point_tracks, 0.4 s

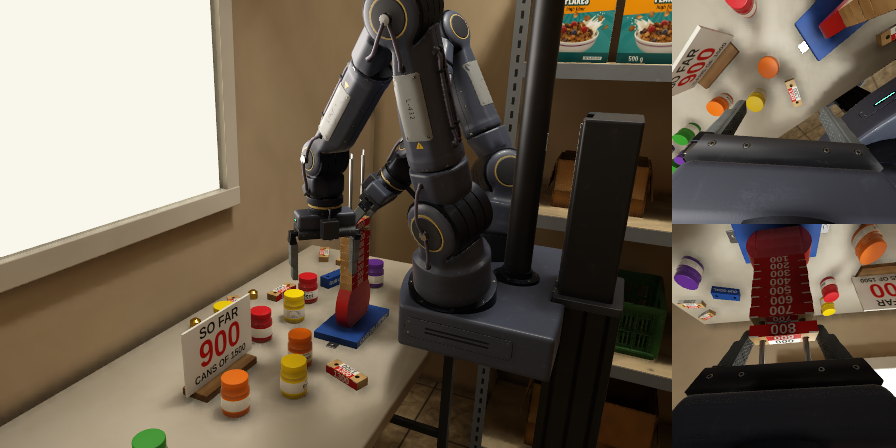R 48 -6 1230, -56 66 51, -46 26 -85, 89. L -23 90 1065, -2 95 30, 96 -7 28, 107. Base. Camera 626, 1 -95 -30
0: (388.4, 183.2, 1.170)
1: (366.1, 214.1, 1.277)
2: (345.5, 226.6, 1.184)
10: (323.7, 210.1, 1.028)
11: (353.9, 265.9, 1.082)
12: (291.3, 272.1, 1.047)
base: (0.000, 0.000, 0.000)

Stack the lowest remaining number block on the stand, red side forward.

0: (388.1, 188.6, 1.174)
1: (367.5, 218.0, 1.288)
2: (343.6, 232.9, 1.181)
10: (323.7, 210.1, 1.028)
11: (353.9, 265.9, 1.082)
12: (291.3, 272.2, 1.047)
